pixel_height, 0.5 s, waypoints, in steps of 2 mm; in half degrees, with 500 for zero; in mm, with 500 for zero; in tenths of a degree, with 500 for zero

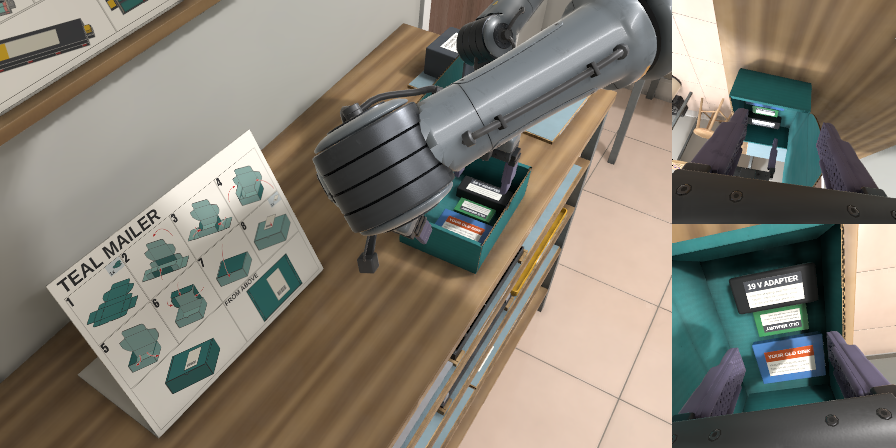R 271 915 1005, -1 100 0, 86 1 -51, 83. L 100 831 797, 30 82 48, -86 2 51, 70. Base. Camera 1872, -1 72 69, 100 1 0

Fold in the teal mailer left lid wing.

R492123542500500500500 L367197526535499478490 B500500500
